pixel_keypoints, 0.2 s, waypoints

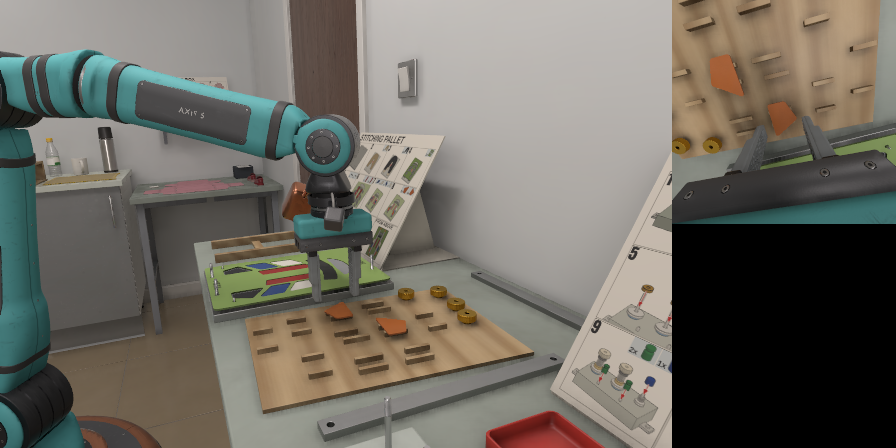R 0 102 683, 4 97 24, -96 11 -26, 50. Camera 310, -4 -97 -24

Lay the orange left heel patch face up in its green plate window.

R495498506
